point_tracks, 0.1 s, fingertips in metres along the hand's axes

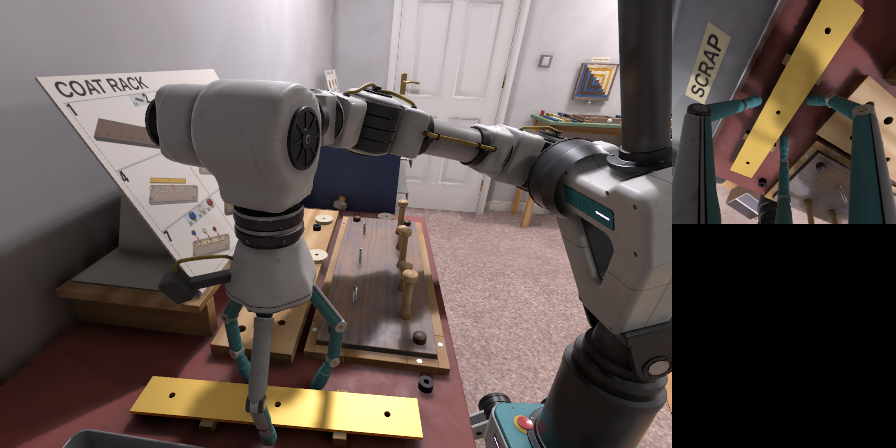R -64 193 398, -3 91 42, 8 -42 91, 77, tips 0 -45 199, 39 22 199, -39 22 200. Base. Camera 362, 3 -91 -42
0: (273.6, 308.8, 0.347)
1: (267.6, 436.3, 0.354)
2: (286.9, 361.6, 0.442)
3 thumb: (0.000, -0.045, 0.199)
4 index: (0.039, 0.022, 0.199)
5 middle: (-0.039, 0.022, 0.200)
base: (0.000, 0.000, 0.000)

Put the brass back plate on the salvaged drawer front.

0: (273.7, 314.7, 0.351)
1: (267.8, 441.2, 0.357)
2: (287.0, 365.7, 0.445)
5 middle: (-0.039, 0.023, 0.200)
